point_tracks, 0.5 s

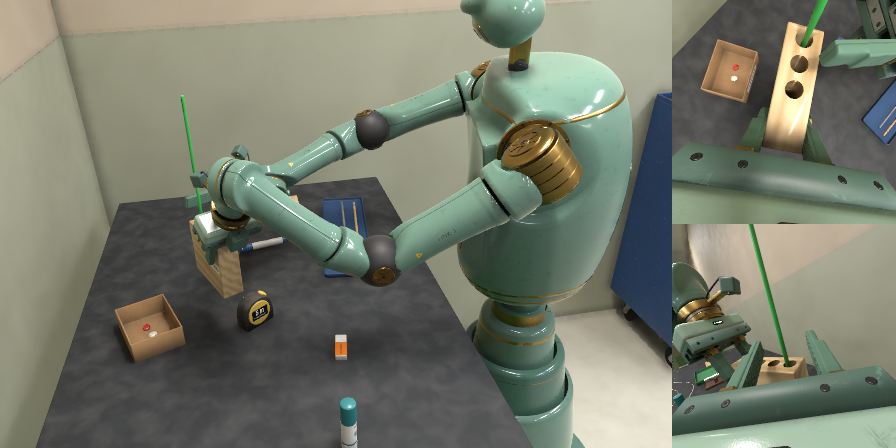R -255 -36 1111, -50 25 -83, -87 -21 45, 57. L -209 53 1067, -26 56 79, 82 -30 48, 40. Base. Camera 752, -3 -87 -48
0: (242.0, 191.5, 1.211)
1: (218.1, 208.4, 1.094)
2: (187.8, 200.5, 1.129)
10: (229.5, 215.1, 0.972)
11: (236.5, 246.7, 1.081)
12: (206.9, 257.3, 1.052)
base: (0.000, 0.000, 0.000)

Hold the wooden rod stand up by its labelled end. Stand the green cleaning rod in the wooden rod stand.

0: (245.2, 188.8, 1.219)
1: (221.9, 205.3, 1.102)
2: (191.7, 197.5, 1.136)
10: (229.7, 214.8, 0.972)
11: (227.0, 249.7, 1.071)
12: (216.9, 253.3, 1.061)
